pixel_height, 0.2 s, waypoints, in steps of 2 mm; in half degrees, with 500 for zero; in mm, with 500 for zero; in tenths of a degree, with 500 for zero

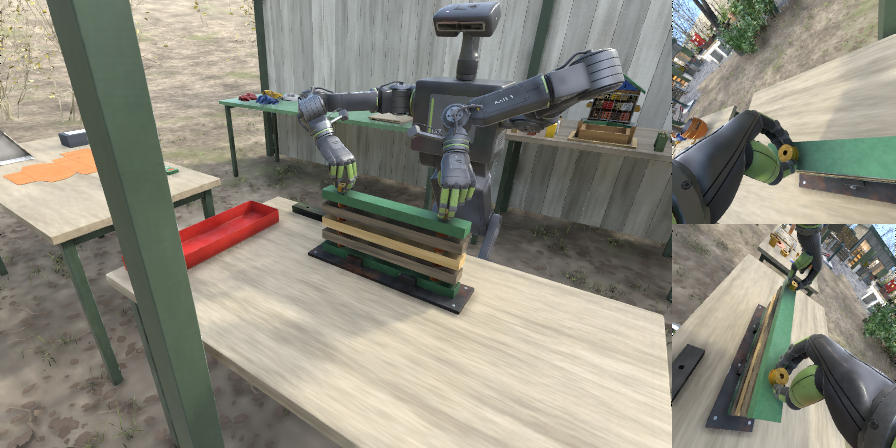R 18 383 998, 1 100 2, 67 1 -75, 19, tips 13 29 124, 23 64 125, 5 63 125, -10 43 56, -22 42 51. L 262 384 824, 0 100 0, 13 0 99, 19, tips 16 -29 124, 24 -62 124, 6 -64 124, -10 -43 56, -22 -42 51. Base. Camera 1399, 0 45 89, 100 0 0

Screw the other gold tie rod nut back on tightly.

R341185507501545501485t503514496i499490497m501491496r500499501l500500500 L444211507500545500485t500476491i498508497m499510496r500500500l500500500 B500500500
